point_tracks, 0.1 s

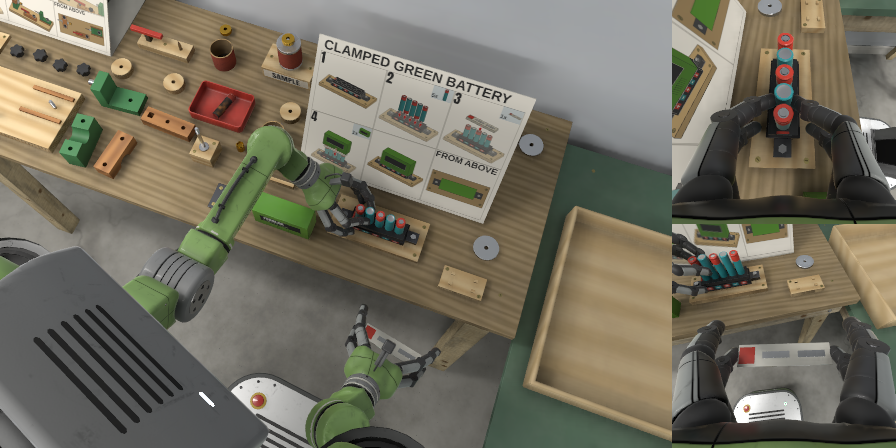R 106 206 1110, 41 -38 83, 85 49 -20, 126, tips 18 -74 147, 18 74 147, -18 62 146, -18 -62 146. L 51 -20 1267, 68 47 56, -34 88 -33, 13, tips 18 13 147, 18 -15 147, -18 -36 146, -18 36 146. Base. Camera 2087, -1 -36 -93
0: (369.3, 376.4, 1.010)
1: (358.9, 316.4, 1.124)
2: (429.2, 359.3, 1.095)
3: (0.018, -0.074, 0.147)
4: (0.018, 0.074, 0.147)
5: (-0.018, 0.062, 0.146)
6: (-0.018, -0.062, 0.146)
10: (319.6, 183.5, 1.199)
11: (357.3, 220.2, 1.262)
12: (362.5, 206.3, 1.272)
13: (0.018, 0.013, 0.147)
14: (0.018, -0.015, 0.147)
15: (-0.018, -0.036, 0.146)
16: (-0.018, 0.036, 0.146)
base: (0.000, 0.000, 0.000)

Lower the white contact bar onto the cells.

0: (369.3, 376.5, 1.010)
1: (358.9, 316.5, 1.124)
2: (429.2, 359.4, 1.095)
5: (-0.018, 0.045, 0.148)
6: (-0.018, -0.044, 0.148)
10: (319.5, 183.7, 1.199)
11: (358.2, 217.7, 1.264)
12: (361.4, 209.1, 1.270)
13: (0.018, 0.009, 0.145)
14: (0.018, -0.007, 0.144)
16: (-0.018, 0.035, 0.146)
